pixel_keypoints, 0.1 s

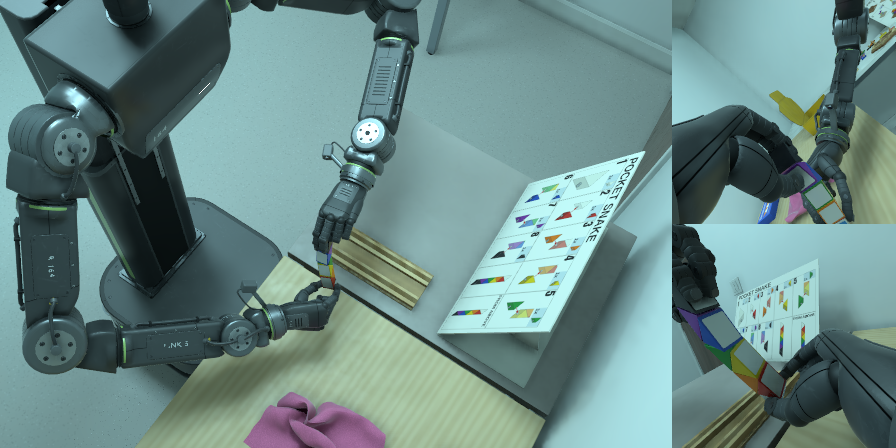R -14 118 1295, 43 -49 76, 90 22 -37, 10, tips 12 23 104, 13 54 105, 5 38 53, -9 36 47, -18 35 43. L -20 34 1223, -22 87 44, 38 -34 86, 17, tips 12 -22 105, 20 -51 106, 5 -52 106, -8 -34 55, -18 -33 50. Base. Camera 1292, 5 -47 -88

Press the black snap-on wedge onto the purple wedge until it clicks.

R462649500487590498497594501t502515496i502486495m500500500r500499500l500500500 L503437500490524495486531506t500493498i500505498m500504498r500500499l500500500 B500500500
